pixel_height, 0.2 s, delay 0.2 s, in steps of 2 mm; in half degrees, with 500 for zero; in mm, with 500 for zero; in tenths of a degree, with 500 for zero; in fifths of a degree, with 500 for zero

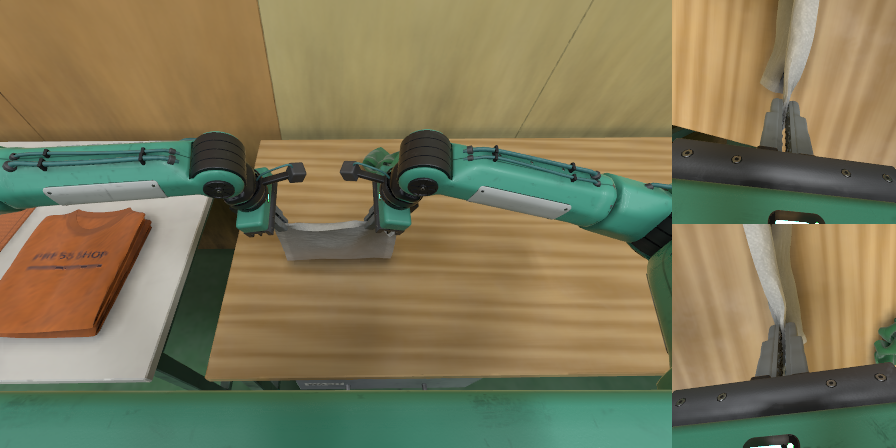R 71 473 372, -26 94 24, -1 -25 97, 4. L -111 473 367, 25 94 24, 1 24 -97, 5. Base. Head 0 52. Camera 1475, 0 79 61, 100 0 0

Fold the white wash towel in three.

R370184528500500500496 L279186528500500500499 B500500500 E500500
